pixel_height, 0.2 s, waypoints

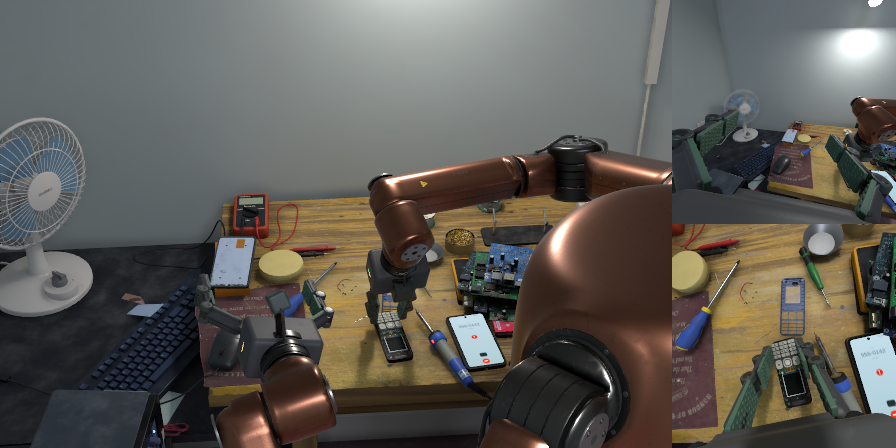R 64 1187 1452, -8 91 40, 98 0 20, 40. L -133 883 1144, -27 7 96, 93 27 24, 138. Camera 1230, -1 57 82, 100 2 0

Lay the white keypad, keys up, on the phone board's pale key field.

R388313036500500500495 L255283347500500500500
